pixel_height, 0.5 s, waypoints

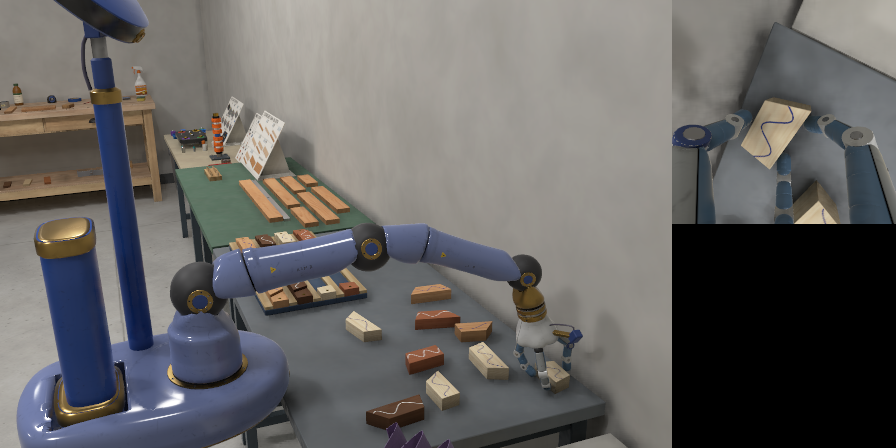R 428 784 1271, 26 97 3, -93 26 -25, 62, tips 0 -49 147, 29 17 147, -29 17 147. Base. Camera 807, -1 32 95, 100 3 0

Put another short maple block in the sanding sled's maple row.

R545373023500500500492t500507503i497498502m503499502 B500500500
